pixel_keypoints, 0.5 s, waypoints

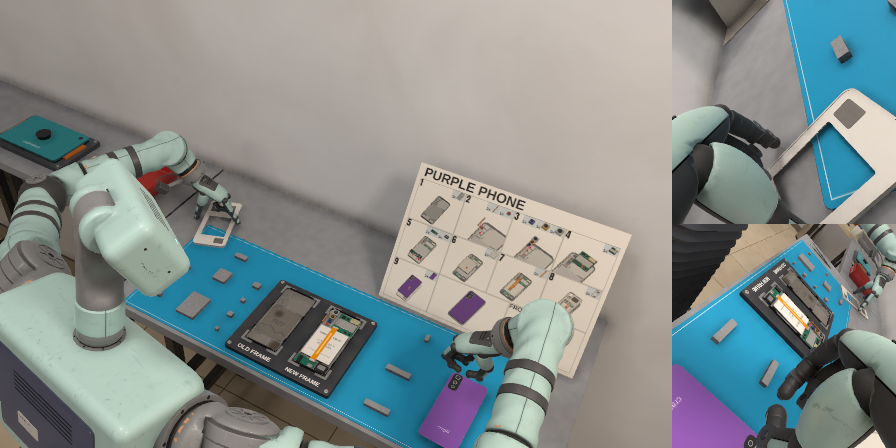R 219 257 1143, -4 76 65, -85 -37 38, 1, tips 15 29 91, 15 50 92, 6 36 62. L -281 -13 1576, -4 76 65, -99 -12 8, 60, tips 13 10 103, 13 -89 104, 5 -37 62. Base. Camera 1053, 4 -75 -66

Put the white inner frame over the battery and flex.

R638653500632726499619716501t499500500i500500500m500500500 L378435503367491503397497503t500495501i500505501m500500500 B500500500
